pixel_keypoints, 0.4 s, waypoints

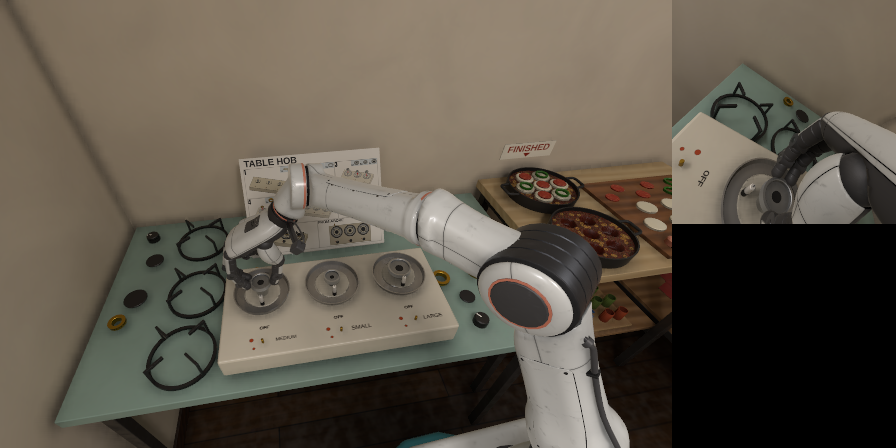R -189 133 794, 1 73 68, -100 3 -2, 42, tips 22 30 176, 34 92 178, 9 94 178, -15 60 79, -31 60 72. Base. Camera 762, 0 -74 -67

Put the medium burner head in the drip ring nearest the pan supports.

R413537513432586511413586512t501512498i499493498m500496498r500500500l501500500 B500500500
